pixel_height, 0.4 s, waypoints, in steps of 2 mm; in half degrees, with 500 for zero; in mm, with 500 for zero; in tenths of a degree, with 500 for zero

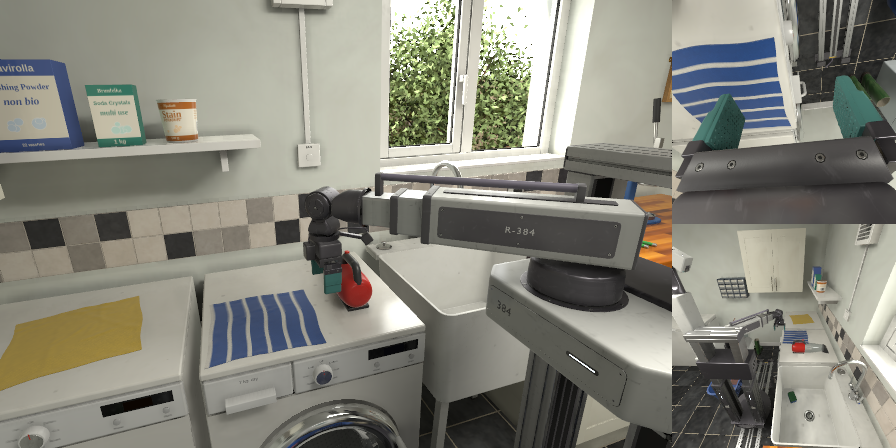R -35 396 791, -1 100 0, 32 1 -95, 94. Base. Camera 1445, -1 31 95, 100 3 0

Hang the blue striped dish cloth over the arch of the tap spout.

R319275525507456505495
